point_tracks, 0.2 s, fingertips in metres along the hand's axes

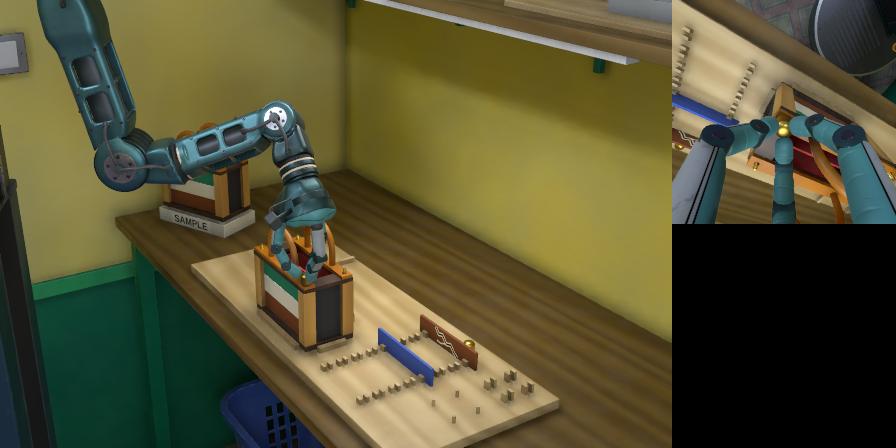R -49 75 1459, 1 92 39, -50 -33 80, 13, tips 0 -15 153, 13 8 152, -13 7 152. Base. Camera 813, -1 -92 -39
0: (303.3, 200.8, 1.412)
1: (310.0, 272.1, 1.446)
2: (300.5, 264.6, 1.472)
3 thumb: (0.000, -0.015, 0.153)
4 index: (0.013, 0.008, 0.152)
5 middle: (-0.013, 0.007, 0.152)
base: (0.000, 0.000, 0.000)

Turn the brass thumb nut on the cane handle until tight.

0: (303.7, 201.2, 1.412)
1: (305.2, 273.1, 1.444)
2: (305.0, 264.3, 1.474)
4 index: (0.012, 0.008, 0.153)
5 middle: (-0.012, 0.008, 0.152)
